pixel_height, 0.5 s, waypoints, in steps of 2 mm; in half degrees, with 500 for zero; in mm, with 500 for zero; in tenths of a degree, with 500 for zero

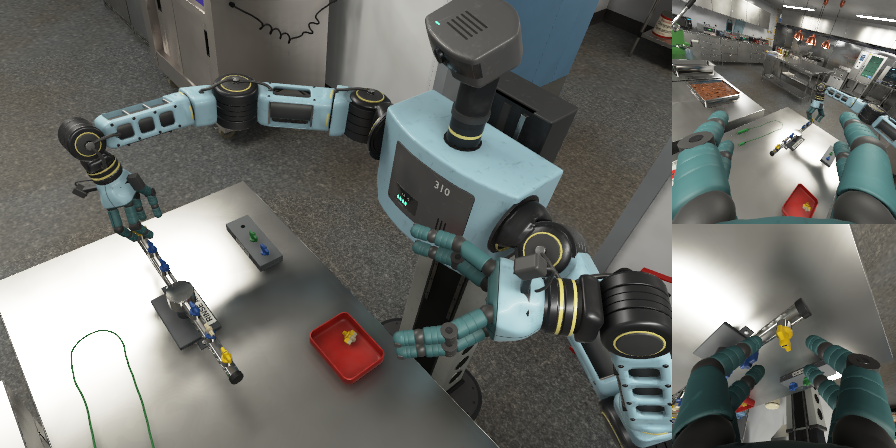R -354 771 754, 32 95 -1, 3 0 100, 44, tips 18 -30 131, 19 30 131, -19 30 131, -19 -30 131. L 118 448 352, -95 19 25, 20 -24 95, 112, tips 19 66 131, 19 -66 131, -19 -66 131, -19 66 131. Base. Camera 1738, 4 70 71, 100 -6 0

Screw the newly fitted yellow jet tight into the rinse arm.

R145224481500499500481t500511500i500491500m500489500r500509500 L414287646500500500500 B500500500
